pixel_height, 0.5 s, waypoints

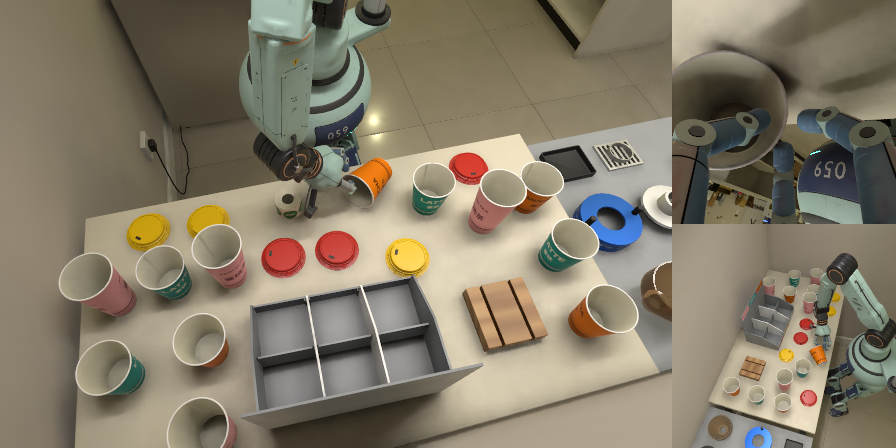R 18 776 548, 43 82 38, -67 1 74, 26, tips 0 -21 147, 18 11 146, -18 10 147. Base. Camera 823, 0 88 48, 100 0 0

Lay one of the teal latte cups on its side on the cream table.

R335190060483501506555t500472500i525514500m476515500 B500500500
